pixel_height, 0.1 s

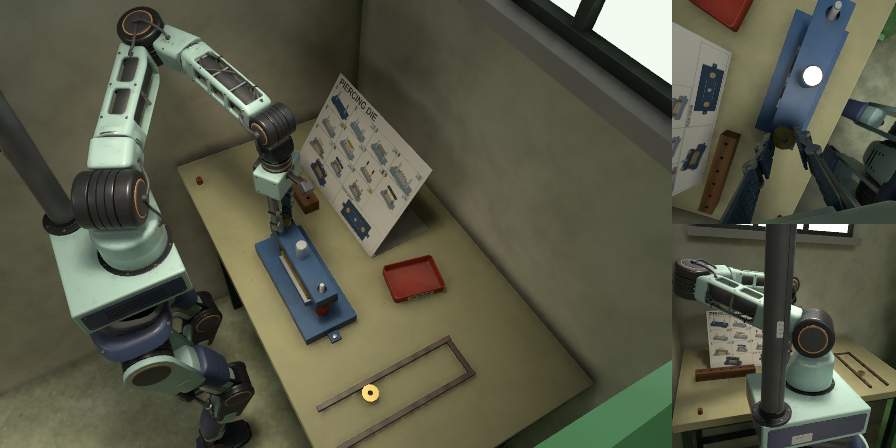R -107 941 722, 0 100 0, -43 0 -90, 33. Base. Camera 1099, 1 80 60, 100 -2 0

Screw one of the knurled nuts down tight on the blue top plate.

R282216157500500500514
